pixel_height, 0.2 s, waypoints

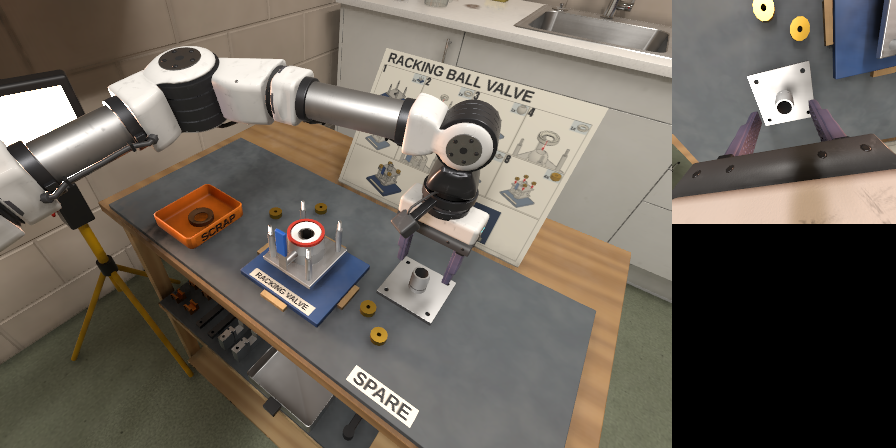R 160 422 365, 0 100 0, -80 0 60, 67. Camera 504, 3 69 73, 100 -5 0

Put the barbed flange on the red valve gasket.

R422268067500499500477
